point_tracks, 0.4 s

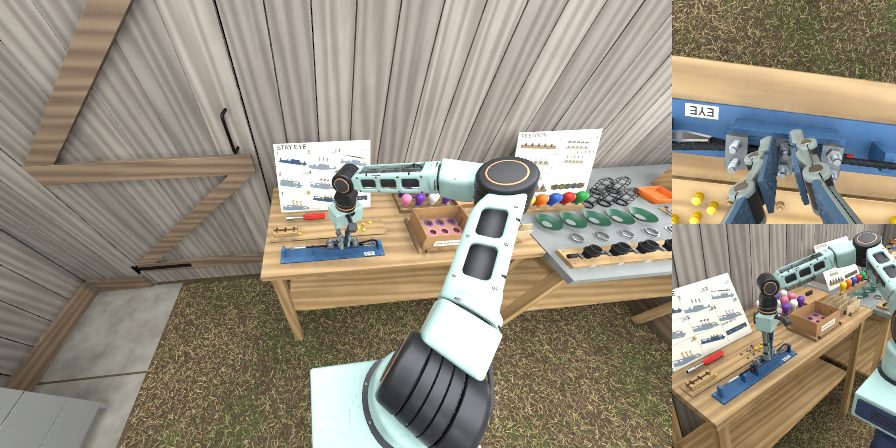R 29 67 825, 0 68 73, -88 34 -32, 14. Base. Camera 725, 0 -69 -73
0: (344.0, 218.5, 0.737)
1: (347.0, 239.5, 0.830)
2: (338.9, 242.9, 0.819)
base: (0.000, 0.000, 0.000)

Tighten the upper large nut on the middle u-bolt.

0: (343.8, 218.5, 0.737)
1: (345.3, 240.4, 0.827)
2: (340.3, 242.0, 0.822)
